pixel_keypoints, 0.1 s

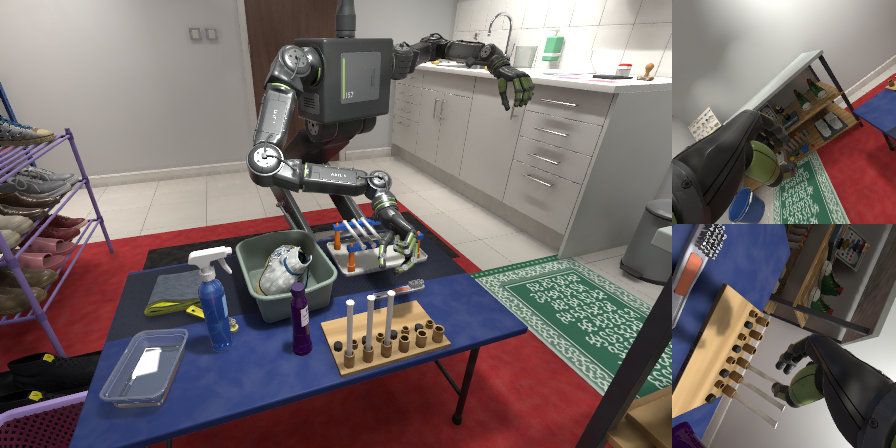R 129 99 806, -39 81 -44, 92 33 -21, 20, tips 15 29 125, 23 64 126, 6 64 125, -10 40 66, -21 39 59. L 585 -396 1136, 12 99 10, -24 -7 97, 30, tips 15 -24 124, 21 -69 126, 4 -70 125, -13 -71 121, -27 -72 110. Base. Camera 631, 0 -88 -47

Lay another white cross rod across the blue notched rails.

R570533484547589464564597459t500500500i500499500m500500501r500500500l501500499 L672265500668325504681317496t500500500i500500500m500500500l500500500 B500500500
